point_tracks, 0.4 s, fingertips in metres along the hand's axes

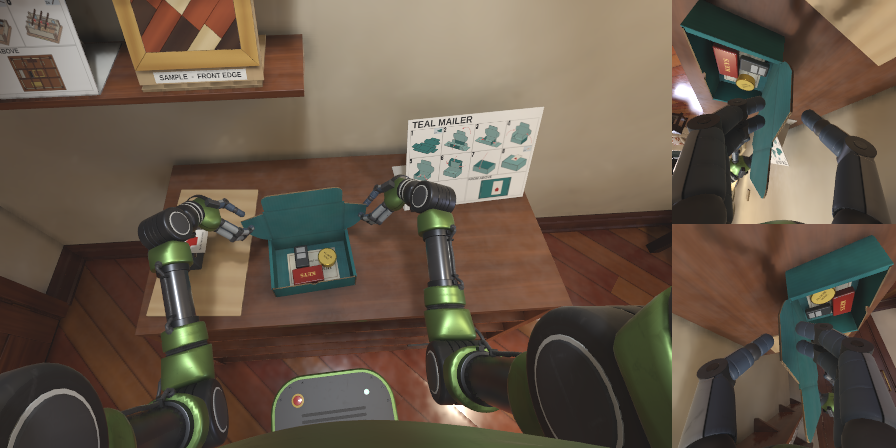R 85 -41 919, -61 33 72, -14 85 -51, 24, tips 0 -20 144, 12 21 145, -12 21 145. L -245 -6 871, 56 17 81, -44 -77 46, 40, tips 0 28 146, 12 -29 147, -12 -28 146. Base. Camera 956, 0 -49 -87
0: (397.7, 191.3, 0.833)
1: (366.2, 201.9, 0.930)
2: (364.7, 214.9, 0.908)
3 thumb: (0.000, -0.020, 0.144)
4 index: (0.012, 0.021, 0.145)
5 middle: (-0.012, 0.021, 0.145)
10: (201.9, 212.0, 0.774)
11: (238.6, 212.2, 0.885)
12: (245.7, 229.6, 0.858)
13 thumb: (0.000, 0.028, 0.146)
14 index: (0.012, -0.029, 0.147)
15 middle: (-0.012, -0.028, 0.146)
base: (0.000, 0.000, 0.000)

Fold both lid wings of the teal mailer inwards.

0: (392.9, 193.9, 0.844)
1: (362.4, 203.2, 0.943)
2: (360.6, 217.9, 0.918)
3 thumb: (0.000, -0.024, 0.145)
4 index: (0.012, 0.023, 0.146)
5 middle: (-0.012, 0.023, 0.146)
10: (208.2, 213.5, 0.788)
11: (244.6, 216.1, 0.895)
12: (249.5, 227.9, 0.876)
13 thumb: (0.000, 0.015, 0.142)
14 index: (0.012, -0.019, 0.144)
15 middle: (-0.012, -0.019, 0.144)
